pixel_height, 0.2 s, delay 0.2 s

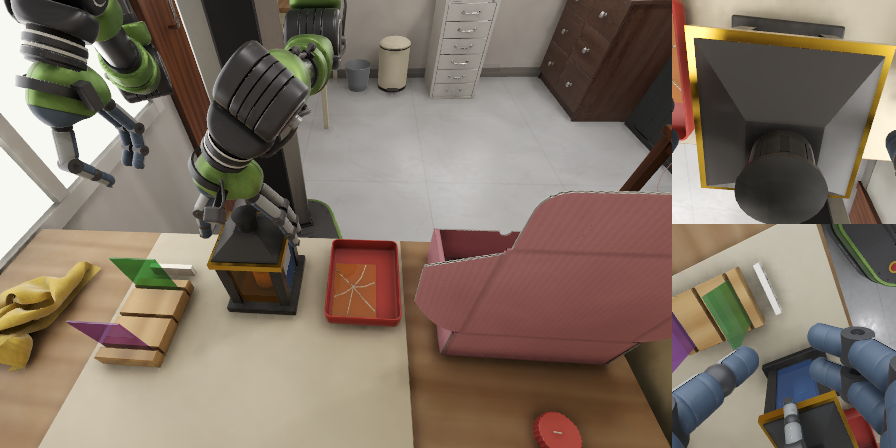R -338 290 390, 0 100 0, 38 0 92, 30, tips 0 -24 145, 12 23 147, -12 23 146. L -153 381 334, 1 100 1, -100 1 7, 126, tips 0 73 145, 12 -73 147, -12 -73 147. Base. Camera 547, -3 74 67, 100 4 0

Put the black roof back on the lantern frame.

R118166257500500500501t500500500i500501500m500500500 L239199233493488502499t500502500i500499500m500499500 B500500500
